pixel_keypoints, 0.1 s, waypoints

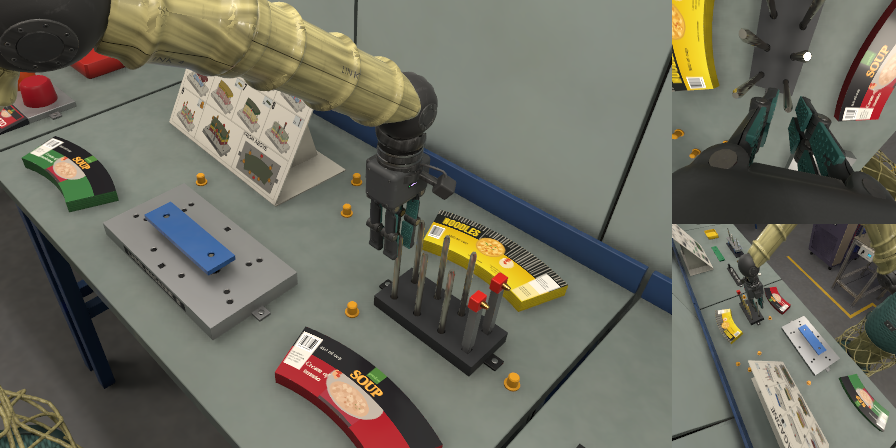R 87 20 949, -1 76 65, -72 45 -53, 26. Base. Camera 784, 1 -76 -65

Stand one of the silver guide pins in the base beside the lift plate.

R560430504564512504545532504 B501500500
